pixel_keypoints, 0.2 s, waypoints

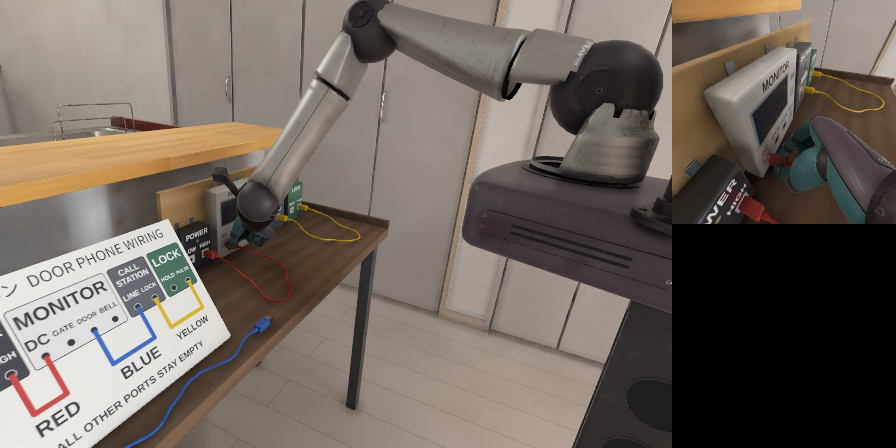R -239 44 912, -61 64 47, 35 -31 88, 1, tips 14 36 123, 16 59 126, 7 45 63, -10 43 56, -22 42 51. Camera 1127, 7 -93 -36

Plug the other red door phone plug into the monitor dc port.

R421476499392528502396524496t505527488i506468485m500500501r500500501l500500500
